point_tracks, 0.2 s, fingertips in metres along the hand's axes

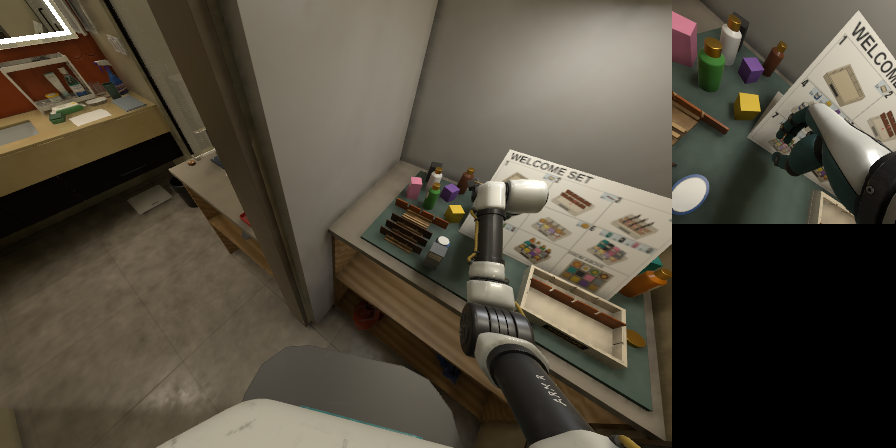R 468 -6 712, 0 65 76, 58 -62 53, 20, tips 15 29 124, 23 64 125, 6 65 125, -10 41 66, -21 39 59. Base. Camera 658, -1 -65 -76
0: (504.0, 192.6, 0.621)
1: (480.8, 225.0, 0.702)
2: (483.7, 217.2, 0.723)
3 thumb: (0.015, 0.029, 0.124)
4 index: (0.023, 0.064, 0.125)
5 middle: (0.006, 0.065, 0.125)
6 ring: (-0.010, 0.041, 0.066)
7 little: (-0.021, 0.039, 0.059)
base: (0.000, 0.000, 0.000)

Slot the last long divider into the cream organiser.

0: (504.1, 192.7, 0.621)
1: (480.9, 225.1, 0.701)
2: (483.8, 217.3, 0.723)
4 index: (0.023, 0.065, 0.125)
7 little: (-0.021, 0.040, 0.060)
base: (-0.001, 0.000, 0.099)
